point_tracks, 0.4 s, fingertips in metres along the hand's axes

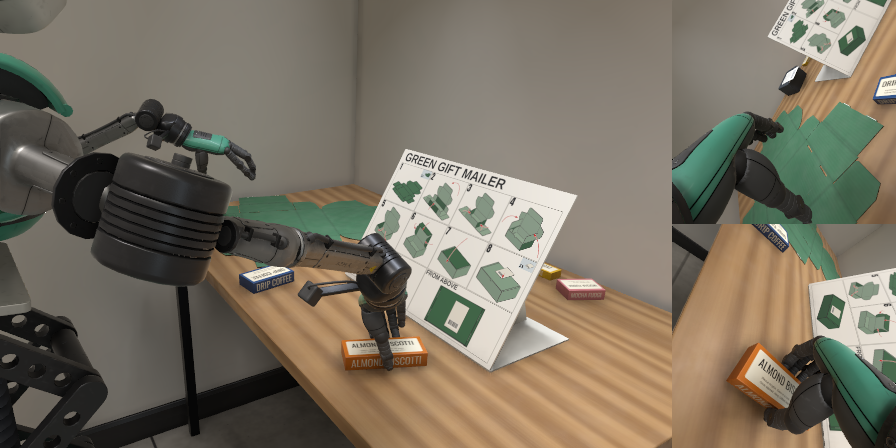R 76 201 865, 22 92 33, -11 -31 94, 48, tips 15 12 125, 21 75 126, 4 75 125, -13 75 122, -28 90 109. L -253 -100 1257, 25 80 55, -96 26 7, 96, tips 15 12 123, 21 -106 124, 4 -106 125, -13 -107 122, -28 -104 102. Base. Camera 1265, 1 -95 -32
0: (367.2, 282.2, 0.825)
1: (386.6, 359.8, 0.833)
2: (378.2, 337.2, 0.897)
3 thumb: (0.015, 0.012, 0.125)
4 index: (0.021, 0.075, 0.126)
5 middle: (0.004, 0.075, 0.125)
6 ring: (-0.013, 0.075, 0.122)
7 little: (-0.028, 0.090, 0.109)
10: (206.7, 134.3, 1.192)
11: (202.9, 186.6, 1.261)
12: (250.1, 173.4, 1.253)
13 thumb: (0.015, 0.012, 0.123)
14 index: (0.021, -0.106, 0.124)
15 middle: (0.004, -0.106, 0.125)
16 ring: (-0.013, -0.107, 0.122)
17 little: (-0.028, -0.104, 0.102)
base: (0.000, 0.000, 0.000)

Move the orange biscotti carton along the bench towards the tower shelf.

0: (367.3, 282.7, 0.826)
1: (387.2, 361.8, 0.829)
2: (377.8, 336.5, 0.901)
3 thumb: (0.015, 0.007, 0.125)
4 index: (0.021, 0.082, 0.125)
5 middle: (0.004, 0.082, 0.125)
6 ring: (-0.013, 0.082, 0.122)
7 little: (-0.028, 0.095, 0.107)
10: (206.9, 134.4, 1.192)
11: (203.0, 186.6, 1.261)
12: (250.2, 173.5, 1.254)
